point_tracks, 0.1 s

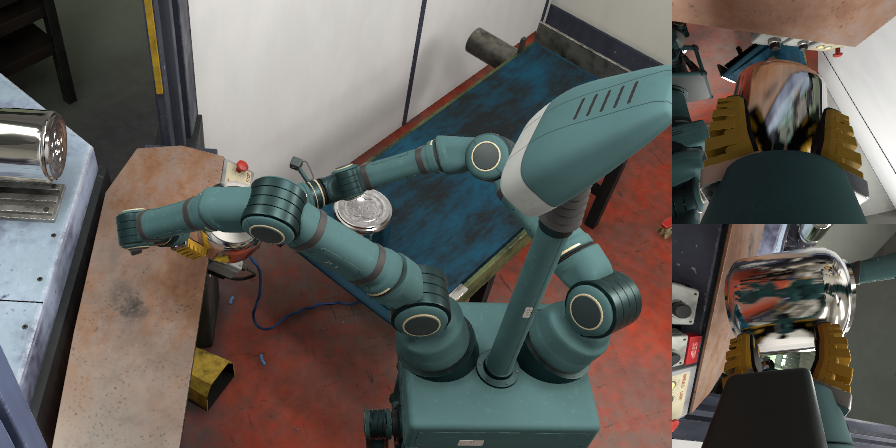R -148 -28 1832, -90 34 -28, 22 -19 -96, 63. L -300 13 1774, 42 1 91, -26 -96 13, 68. Camera 1812, 6 -64 -76
0: (317.2, 192.3, 1.865)
1: (265.0, 214.2, 1.872)
2: (270.5, 206.5, 1.793)
10: (159.1, 228.6, 1.665)
11: (188.6, 209.4, 1.780)
12: (198.4, 248.9, 1.768)

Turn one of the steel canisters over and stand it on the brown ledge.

0: (299.4, 202.1, 1.850)
1: (246.0, 221.3, 1.855)
2: (249.0, 209.5, 1.781)
10: (147.5, 222.5, 1.659)
11: (175.3, 211.8, 1.780)
12: (185.3, 247.4, 1.760)
